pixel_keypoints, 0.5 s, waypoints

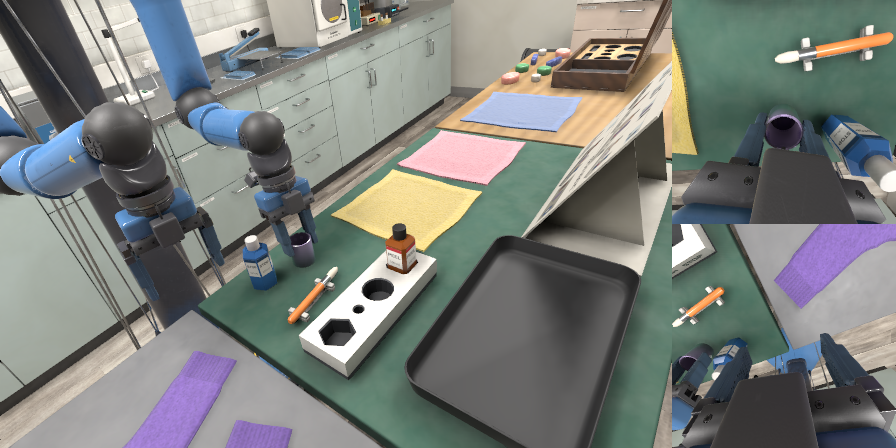R -230 74 612, 15 82 56, -79 44 -43, 94. L -71 36 792, 26 87 42, -79 44 -42, 46. Base. Camera 507, -15 -82 -56

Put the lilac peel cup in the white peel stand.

R318471500 L454426431460526437486504436
